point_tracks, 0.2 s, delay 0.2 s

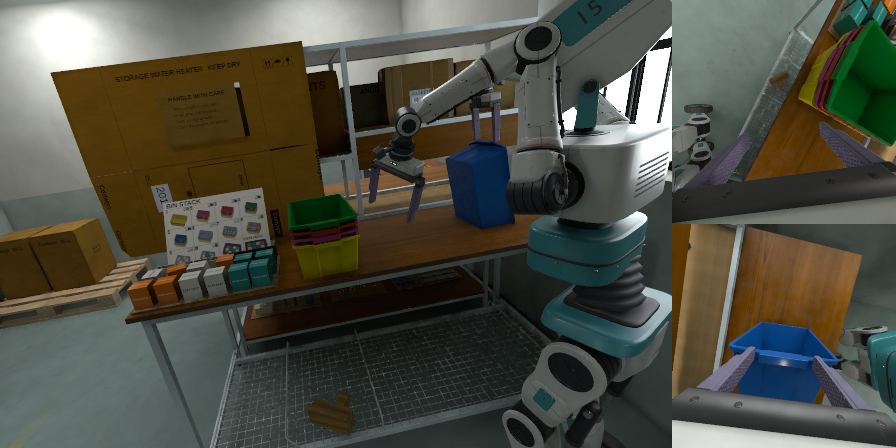R 601 -345 1270, 22 91 35, 21 30 -93, 106. L 163 -48 947, -5 80 59, -72 -44 54, 128. Base. Camera 1430, -14 -93 -33
0: (483.6, 105.4, 1.228)
1: (475.6, 135.9, 1.328)
2: (496.0, 137.5, 1.211)
10: (396.4, 170.7, 0.876)
11: (370.4, 197.1, 0.987)
12: (410.6, 217.8, 0.907)
base: (0.000, 0.000, 0.000)

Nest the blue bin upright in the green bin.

0: (492.1, 102.4, 1.242)
1: (482.5, 133.4, 1.336)
2: (502.2, 134.2, 1.226)
